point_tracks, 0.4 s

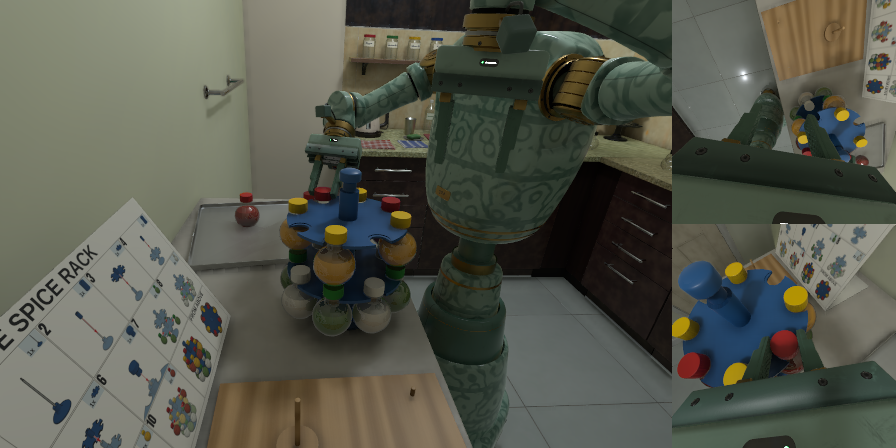R -26 -69 794, -23 90 -38, -96 -15 22, 35. L 163 -81 471, -5 90 43, -93 -20 31, 60. Base. Camera 510, 4 -90 -42
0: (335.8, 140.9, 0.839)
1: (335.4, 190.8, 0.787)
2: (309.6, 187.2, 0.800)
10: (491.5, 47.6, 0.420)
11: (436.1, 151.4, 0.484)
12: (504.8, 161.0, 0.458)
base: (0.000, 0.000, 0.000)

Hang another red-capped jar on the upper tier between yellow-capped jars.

0: (350.2, 140.7, 0.851)
1: (348.4, 189.4, 0.801)
2: (327.4, 186.6, 0.811)
10: (491.4, 47.5, 0.420)
11: (436.0, 151.2, 0.484)
12: (504.6, 160.9, 0.459)
